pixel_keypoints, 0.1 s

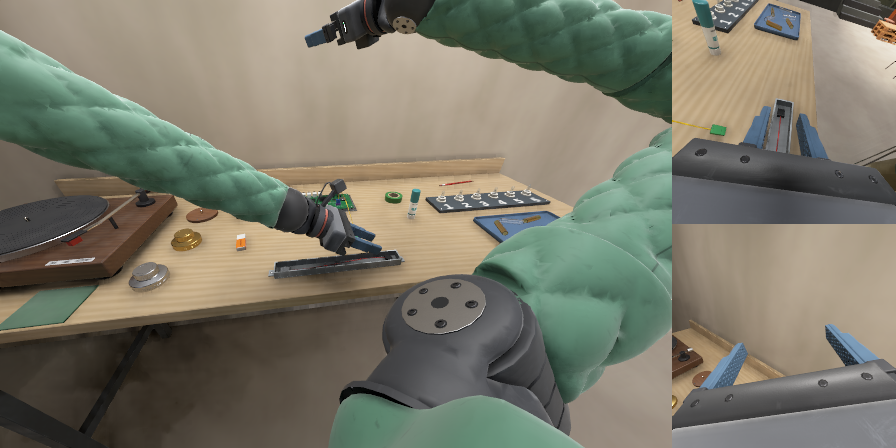R -10 -421 483, -61 -37 70, 71 -65 28, 110. L 82 42 512, 86 34 37, 15 53 -83, 37. Camera 1225, 0 -84 -54

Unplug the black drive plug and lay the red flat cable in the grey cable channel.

R535184500472227500515191500 L485476453539523428528490482
